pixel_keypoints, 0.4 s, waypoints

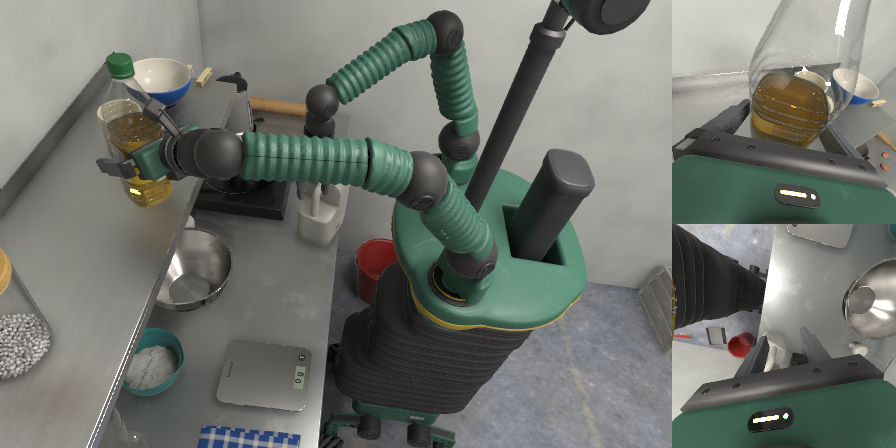R -59 -83 1203, -12 68 73, -92 20 -33, 54. L -358 -131 849, -74 -12 66, 61 -53 59, 110. Base. Camera 2072, 12 -68 -73

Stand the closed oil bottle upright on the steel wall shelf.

R480394500 L338395494 B500500500
